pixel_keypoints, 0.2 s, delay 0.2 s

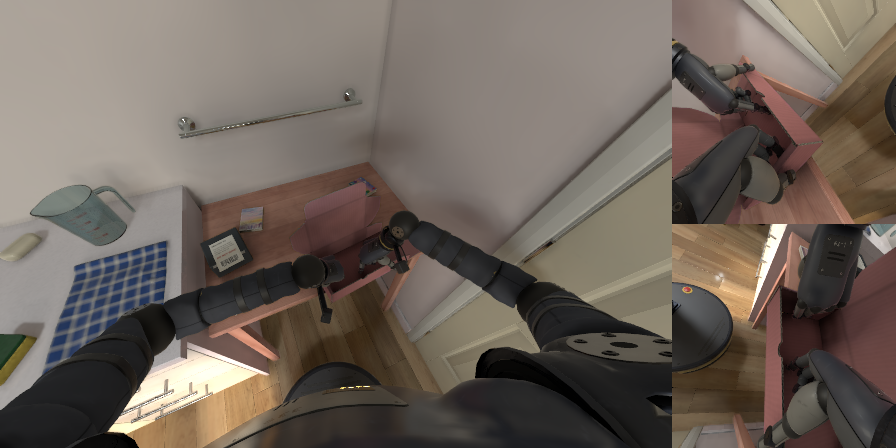R 131 145 725, 31 59 74, -95 15 28, 69, tips 16 -12 123, 16 102 125, 6 43 75, -10 41 66, -21 39 60. L -40 177 695, -38 41 83, -86 18 -48, 0, tips 19 -39 122, 20 -57 122, 6 -46 63, -11 -43 56, -22 -42 51. Base. Head -10 52. Camera 691, 0 -62 -79

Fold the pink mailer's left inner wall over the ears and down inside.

R533529462558556459527563467t497500500i503502499m500500500r500500500l500500500 L501569505484584504490581504t507462476i500520490m500501501r500500500l500500500 B500500500
